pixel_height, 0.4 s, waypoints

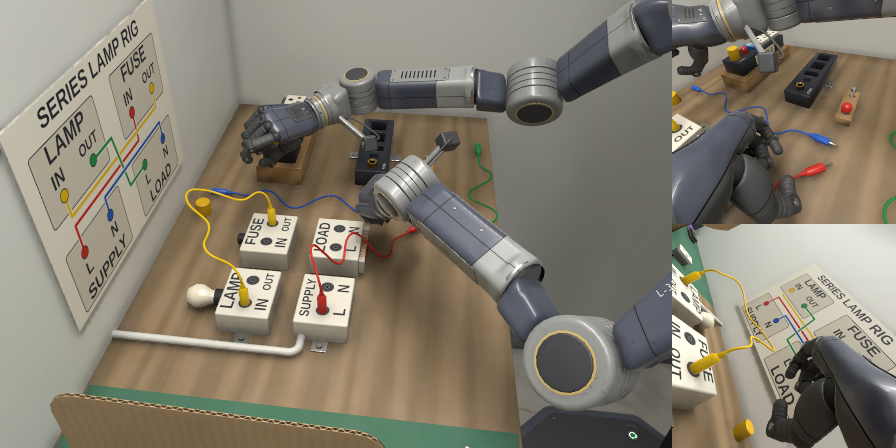R -152 581 875, -72 68 -16, -42 -61 -68, 15, tips 17 26 106, 17 68 108, 6 44 74, -10 40 67, -21 39 60. L 107 640 806, 39 87 31, 64 -1 -77, 15, tips 17 -26 106, 17 -69 108, 6 -43 74, -10 -40 66, -22 -39 59. Base. Camera 698, -1 63 77, 100 1 0

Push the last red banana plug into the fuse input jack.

R250164117500500500499t500500500i500500501m500500500r500500500l500500500 L417230001501501500499t499501500i500500500m500500500r500500500l501500500 B500500500
